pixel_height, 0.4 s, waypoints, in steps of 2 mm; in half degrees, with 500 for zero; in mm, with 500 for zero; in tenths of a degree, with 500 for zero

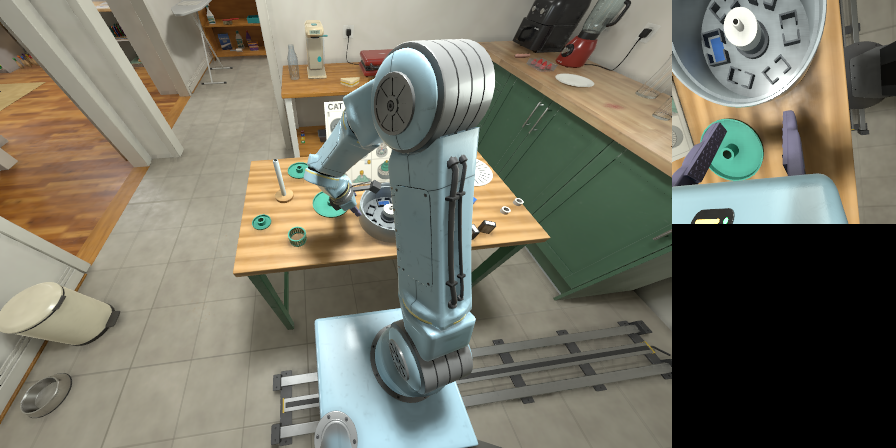R 65 523 444, 50 86 7, 14 0 -99, 70. Base. Camera 1491, 0 80 60, 100 0 0

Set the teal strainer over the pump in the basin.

R307228475500500500500
